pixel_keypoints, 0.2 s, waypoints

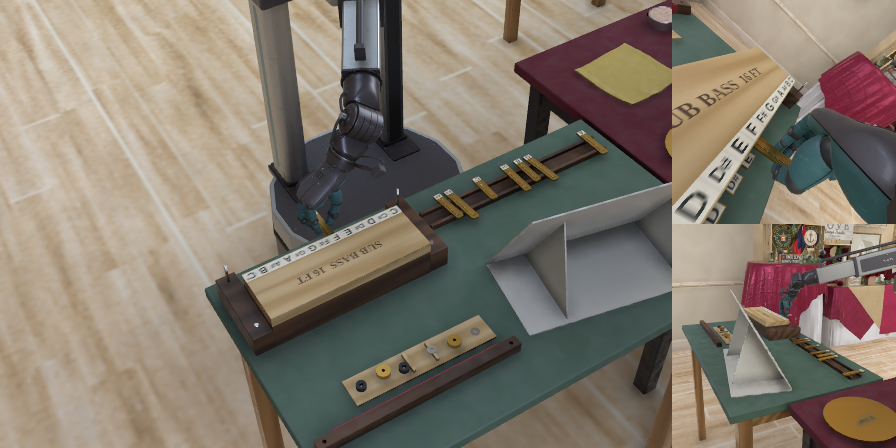R -27 0 1778, 6 70 71, -87 39 -31, 14, tips 14 33 122, 23 62 123, 6 62 123, -8 29 64, -17 31 57. Base. Camera 1334, -7 -70 -71

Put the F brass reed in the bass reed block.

R482436498491498497482503499t500509497i499496499m500494498r500500499l501500501 B500500500
